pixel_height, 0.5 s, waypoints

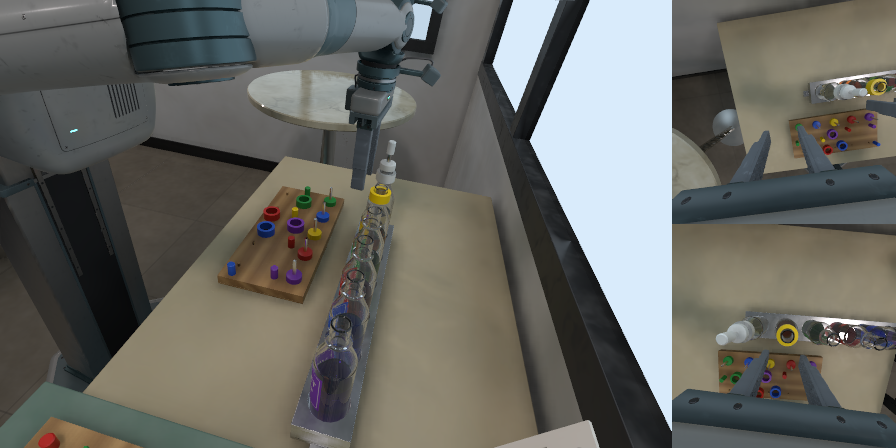R 82 332 624, 0 100 -1, -31 0 -95, 55. L 130 251 866, -1 100 0, -24 0 -97, 50. Base. Camera 559, 6 59 81, 100 -9 0

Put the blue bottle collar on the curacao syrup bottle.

R270199115500549500500 L380095308 B500500500
